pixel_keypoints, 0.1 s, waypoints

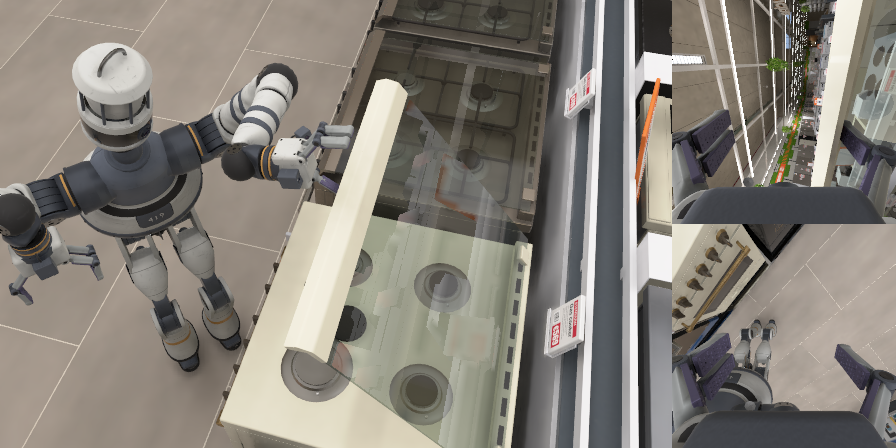R -523 120 1192, 1 59 81, -87 41 -28, 120. L 40 -100 1056, 94 6 -35, 24 62 75, 120. Camera 1303, -1 -59 -81

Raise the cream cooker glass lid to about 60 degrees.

R205540500 L475395471548440472534352469
